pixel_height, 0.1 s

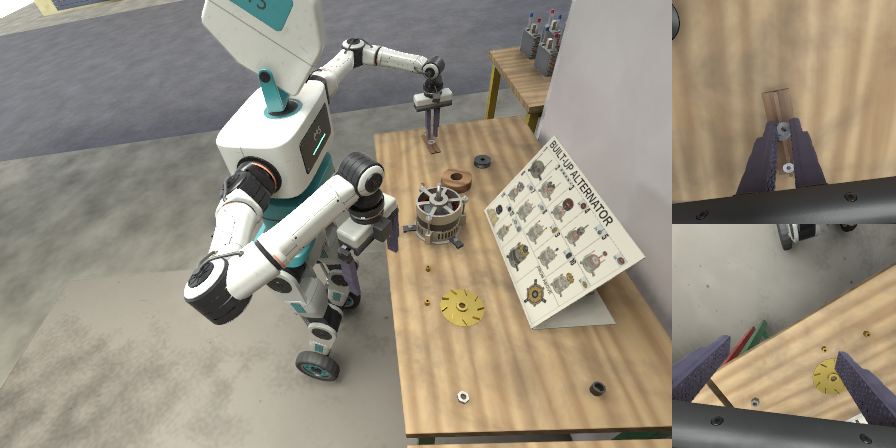R -20 639 484, 0 100 0, 66 0 75, 128. L 244 818 1235, 0 100 0, -99 0 -10, 16. Base. Camera 887, -12 71 70, 99 16 0

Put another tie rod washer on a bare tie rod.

L434136085500500500484 B500500500
